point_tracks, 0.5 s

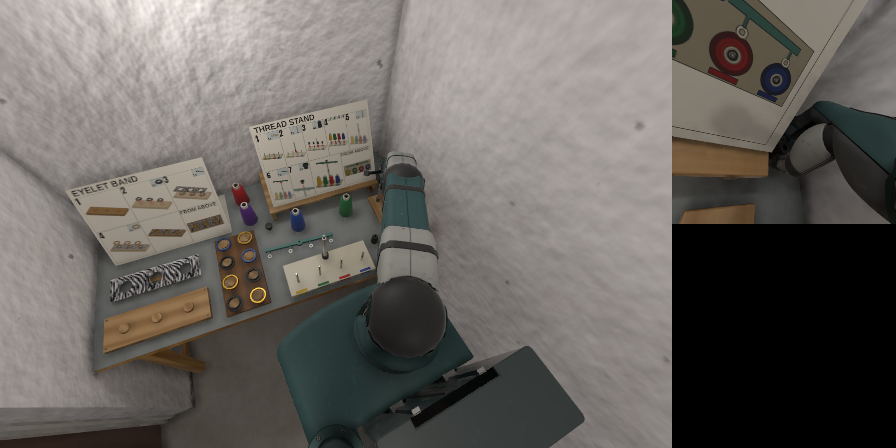R 196 -189 1273, 0 52 86, 16 -84 51, 16, tips 15 32 124, 21 64 125, 4 62 125. Base. Camera 1021, 0 -52 -86
0: (385.7, 157.9, 1.170)
1: (381.2, 181.3, 1.264)
2: (381.9, 174.6, 1.282)
3: (0.015, 0.032, 0.124)
4: (0.021, 0.064, 0.125)
5: (0.004, 0.062, 0.125)
base: (0.000, 0.000, 0.000)

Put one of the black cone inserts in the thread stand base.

0: (387.2, 150.2, 1.100)
1: (382.8, 171.0, 1.206)
2: (383.3, 166.5, 1.215)
3: (0.016, 0.045, 0.120)
4: (0.020, 0.056, 0.122)
5: (0.004, 0.058, 0.124)
